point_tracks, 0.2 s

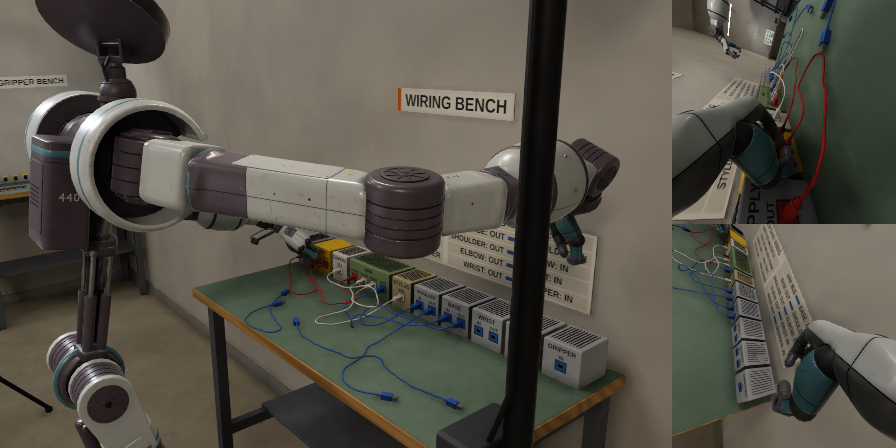R 494 76 1302, 22 94 26, 4 -27 96, 14, tips 24 34 133, 26 83 136, 9 55 93. L -65 132 2144, 63 67 39, -49 -4 87, 0, tips 34 -47 133, 27 -71 135, 9 -56 78. Base. Camera 739, -2 -96 -27
0: (562.1, 205.3, 1.271)
1: (571.9, 261.9, 1.285)
2: (566.5, 256.5, 1.318)
3: (0.024, 0.034, 0.133)
4: (0.026, 0.083, 0.136)
5: (0.009, 0.055, 0.093)
10: (293.6, 238.1, 2.098)
11: (314.9, 260.8, 2.153)
12: (317.6, 261.3, 2.135)
13: (0.034, -0.047, 0.133)
14: (0.027, -0.071, 0.135)
15: (0.009, -0.056, 0.078)
base: (0.000, 0.000, 0.000)

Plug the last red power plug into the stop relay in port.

0: (562.5, 206.6, 1.273)
1: (572.1, 263.2, 1.287)
2: (566.8, 257.9, 1.320)
3: (0.024, 0.033, 0.133)
4: (0.025, 0.082, 0.135)
10: (296.7, 236.6, 2.106)
11: (317.9, 259.0, 2.162)
12: (320.6, 259.5, 2.144)
13: (0.028, -0.067, 0.120)
14: (0.032, -0.049, 0.122)
